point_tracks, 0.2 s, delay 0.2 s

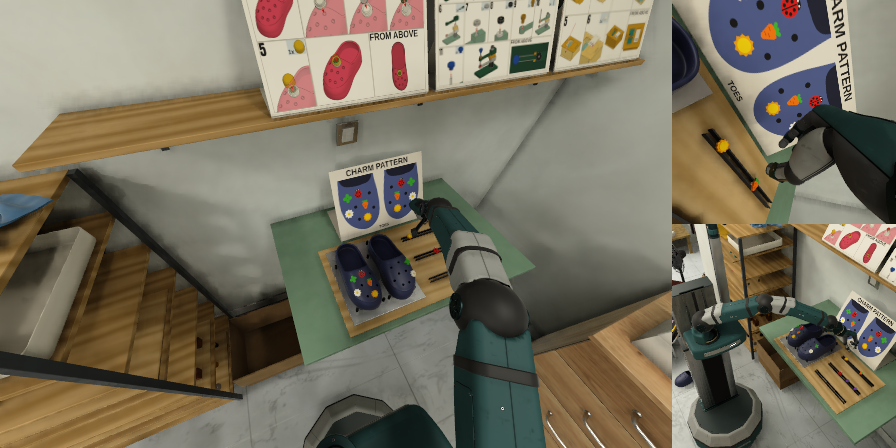R 334 -25 884, 43 43 79, -35 -73 59, 16, tips 15 25 125, 15 69 125, 6 43 74. Base. Head 70 50. Camera 1618, 0 -64 -77
0: (415.2, 201.1, 0.789)
1: (422.4, 219.9, 0.873)
2: (417.1, 213.4, 0.894)
3: (0.015, 0.025, 0.125)
4: (0.015, 0.069, 0.125)
5: (0.006, 0.043, 0.074)
base: (0.000, 0.000, 0.000)
head: (1.220, 0.874)

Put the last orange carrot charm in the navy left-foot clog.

0: (415.1, 201.1, 0.788)
1: (422.3, 219.9, 0.873)
2: (417.1, 213.4, 0.894)
3: (0.015, 0.024, 0.125)
4: (0.015, 0.069, 0.126)
base: (0.087, 0.000, 0.000)
